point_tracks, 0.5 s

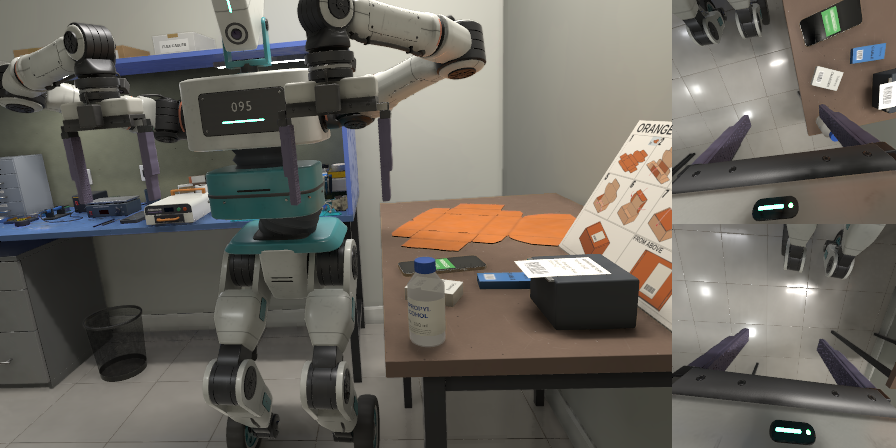R -393 -53 835, 8 97 23, 98 -4 -19, 128. L 6 -45 696, 8 97 23, 98 -4 -19, 128. Base. Camera 303, -8 -97 -23
0: (105.2, 126.6, 0.806)
1: (82.5, 195.9, 0.849)
2: (155.3, 192.1, 0.820)
10: (332.6, 112.0, 0.668)
11: (388.1, 191.0, 0.682)
12: (291.8, 195.7, 0.710)
base: (0.000, 0.000, 0.000)

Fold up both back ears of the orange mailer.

0: (105.7, 126.5, 0.806)
1: (82.8, 195.8, 0.849)
2: (155.7, 192.0, 0.820)
10: (334.0, 111.8, 0.668)
11: (389.5, 190.8, 0.682)
12: (293.1, 195.4, 0.710)
base: (-0.036, -0.005, 0.258)
